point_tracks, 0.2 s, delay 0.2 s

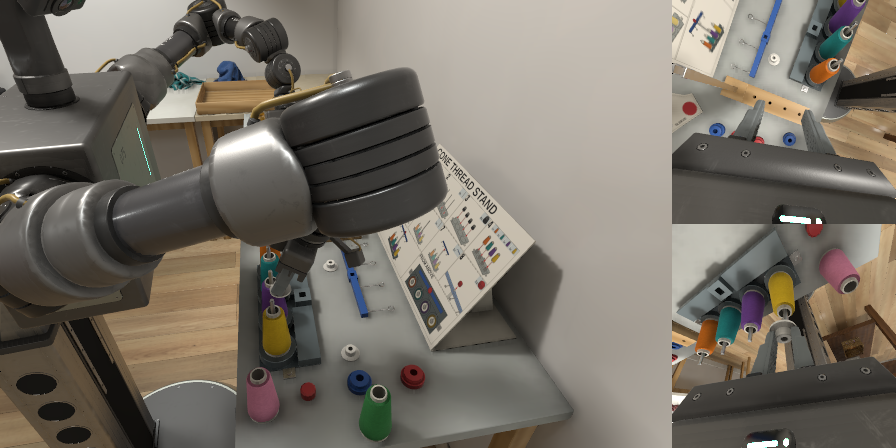R -96 102 690, -42 71 57, -14 57 -81, 21. L -101 -161 985, 13 97 19, -94 18 -27, 52. Base. Camera 675, 1 -82 -57
0: (306.0, 233.6, 0.622)
1: (283.0, 273.4, 0.707)
2: (277.2, 289.4, 0.674)
10: (287.1, 108.9, 0.962)
11: (280.3, 160.3, 0.975)
12: (308.6, 156.3, 0.995)
base: (0.000, 0.000, 0.000)

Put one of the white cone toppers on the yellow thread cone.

0: (296.1, 239.4, 0.630)
1: (271.9, 283.2, 0.704)
2: (269.4, 291.2, 0.687)
10: (287.3, 109.1, 0.963)
11: (280.5, 160.5, 0.975)
12: (308.7, 156.6, 0.995)
